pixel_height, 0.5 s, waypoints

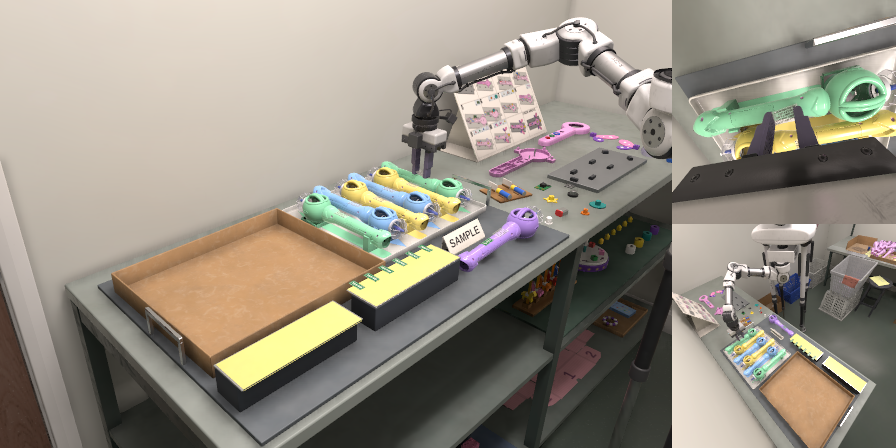R 223 585 1431, -1 100 1, 68 1 -73, 27. Base. Camera 663, 0 46 89, 100 0 0

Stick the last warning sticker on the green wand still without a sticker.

R420172072500500500504 B500500500
